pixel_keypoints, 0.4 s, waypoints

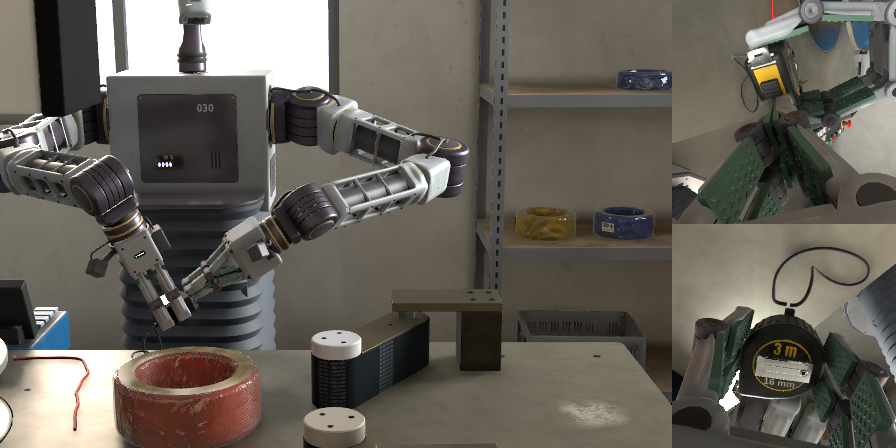R -273 135 1613, 37 84 40, -35 -27 90, 62. L -237 105 1650, -84 54 -4, -48 -77 -43, 0. Camera 576, -1 -98 -22

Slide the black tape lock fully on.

R300529501339631505330609499 L430532500363575490377606497
